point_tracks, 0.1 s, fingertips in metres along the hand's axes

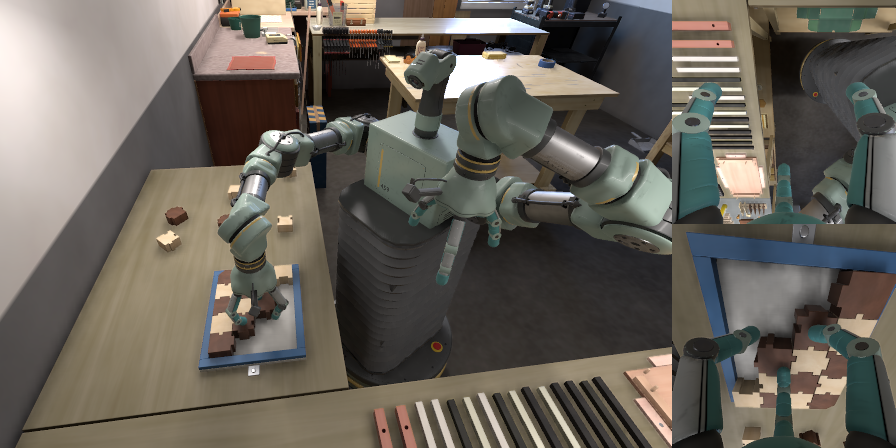R -172 190 777, -4 76 64, -95 -23 21, 62, tips 0 -39 147, 35 19 146, -33 19 146. L 198 35 607, -3 76 65, -62 -52 59, 142, tips 0 82 147, 71 -41 147, -71 -41 147. Base. Camera 703, 3 -76 -64
0: (251.8, 272.0, 0.699)
1: (274.7, 313.3, 0.768)
2: (241.4, 303.1, 0.785)
3 thumb: (0.000, -0.039, 0.147)
4 index: (0.035, 0.019, 0.146)
5 middle: (-0.033, 0.019, 0.146)
10: (467.3, 185.7, 0.529)
11: (413.8, 219.2, 0.655)
12: (489.6, 270.8, 0.559)
13 thumb: (0.000, 0.082, 0.147)
14 index: (0.071, -0.041, 0.147)
15 middle: (-0.071, -0.041, 0.147)
base: (0.000, 0.000, 0.000)

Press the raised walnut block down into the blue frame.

0: (249.2, 267.4, 0.695)
1: (273.5, 309.2, 0.763)
2: (240.1, 299.0, 0.782)
4 index: (0.033, 0.020, 0.147)
5 middle: (-0.035, 0.021, 0.148)
10: (466.4, 186.4, 0.528)
11: (413.1, 219.8, 0.654)
12: (489.0, 271.6, 0.558)
